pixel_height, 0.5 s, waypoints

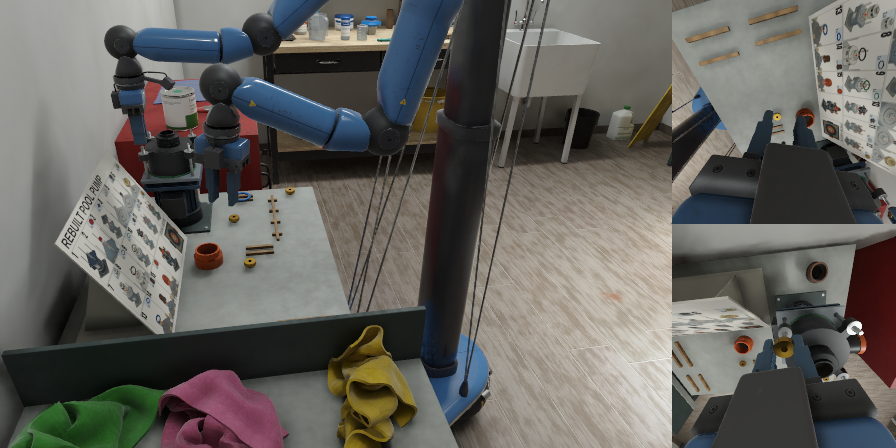R -481 450 1192, 0 100 -1, -26 1 97, 27. L -222 466 905, -8 100 -1, -97 -7 25, 32. Base. Camera 724, 1 50 86, 100 -1 0

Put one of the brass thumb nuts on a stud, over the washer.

R139136273500500500487 L222195258 B500500500
